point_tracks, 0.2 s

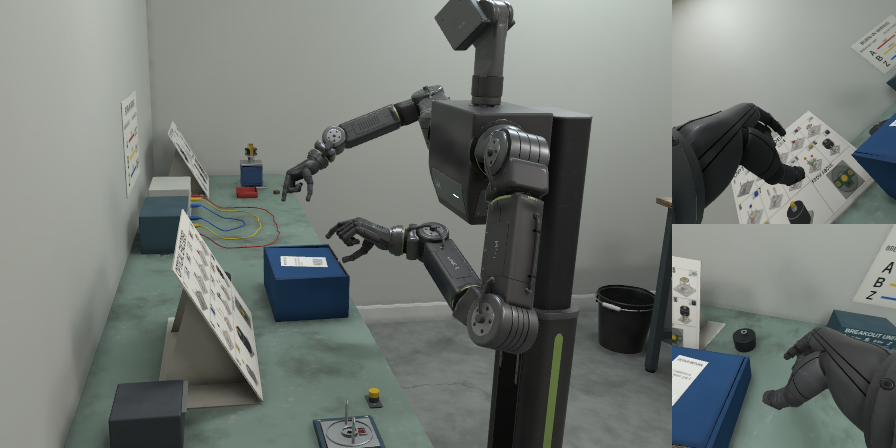R -109 -74 1911, -3 96 -29, -100 -2 4, 35, tips 13 8 105, 10 75 107, 6 37 62, -8 33 55, -18 33 50. L 5 49 1500, -82 52 26, 56 82 13, 33, tips 13 -8 104, 13 -70 105, 6 -37 62, -8 -34 56, -18 -33 50. Base. Camera 655, 2 -96 -26
0: (297.6, 155.6, 1.946)
1: (305.5, 196.4, 1.910)
2: (285.4, 196.0, 1.912)
3: (0.013, 0.008, 0.105)
4: (0.010, 0.075, 0.107)
5: (0.006, 0.037, 0.062)
6: (-0.008, 0.033, 0.055)
7: (-0.018, 0.033, 0.050)
10: (383.7, 216.7, 1.469)
11: (344.1, 255.7, 1.503)
12: (330.4, 235.7, 1.496)
13: (0.013, -0.008, 0.104)
14: (0.013, -0.070, 0.105)
15: (0.006, -0.037, 0.062)
16: (-0.008, -0.034, 0.056)
17: (-0.018, -0.033, 0.050)
base: (0.000, 0.000, 0.000)

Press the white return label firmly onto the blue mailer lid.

done
